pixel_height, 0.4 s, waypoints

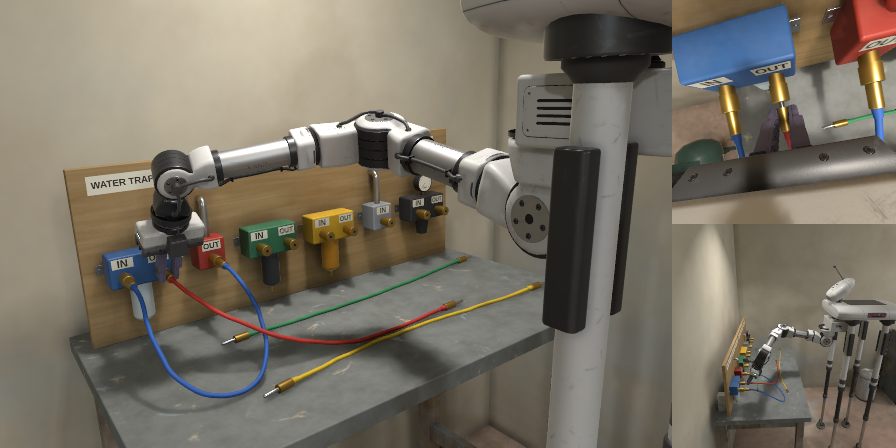R -333 331 988, -25 89 37, 82 -1 58, 14. Base. Camera 488, -1 24 97, 100 4 0

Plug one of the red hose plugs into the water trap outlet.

R167271160502500501515 B500500500
